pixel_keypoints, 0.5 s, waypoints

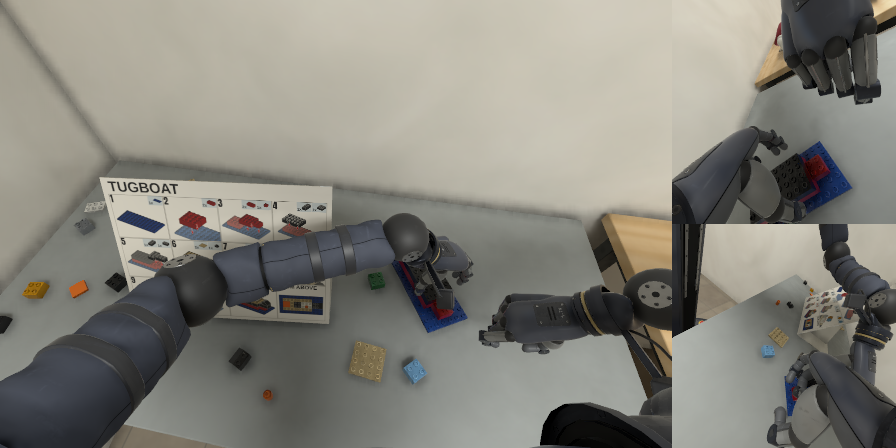R 291 208 538, 0 60 80, -99 -11 9, 22, tips 17 21 106, 17 72 107, 6 43 74, -10 40 66, -21 39 59. L 210 121 643, 2 61 79, -94 27 -18, 76, tips 15 -1 124, 24 -92 125, 6 -92 125, -10 -41 64, -22 -39 58. Base. Camera 666, 0 -61 -79

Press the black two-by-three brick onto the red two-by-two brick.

R705643500684684500654678501t500500500i500500500m500501500r500500500l500500499 L606547490576602495607586488t500487500i500512500m500512500r500500502l501500501 B500500500
